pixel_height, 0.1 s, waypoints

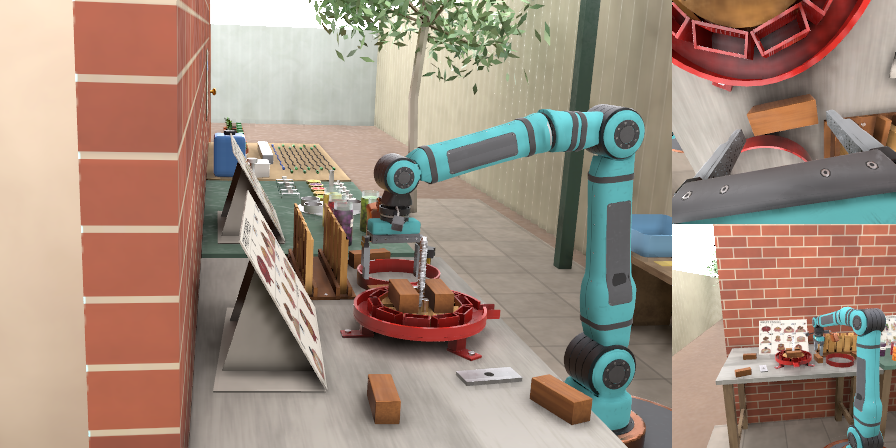R 145 519 1743, 0 100 -1, -97 0 -24, 110. Camera 594, 1 23 97, 100 -4 0

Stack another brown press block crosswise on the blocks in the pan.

R390272073500501500500
